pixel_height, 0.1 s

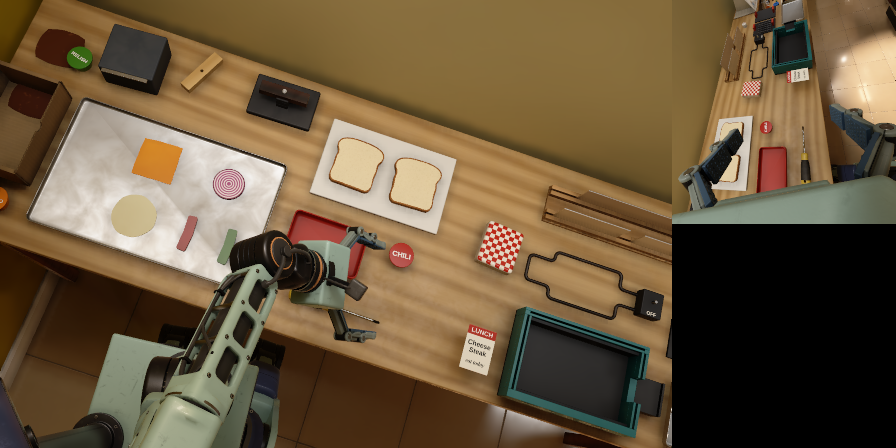R 184 1029 158, 67 74 -3, -12 7 -99, 138. Base. Camera 1327, 11 96 25, 99 -11 0

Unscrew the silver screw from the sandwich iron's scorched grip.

R374289298500500500500 B510527488
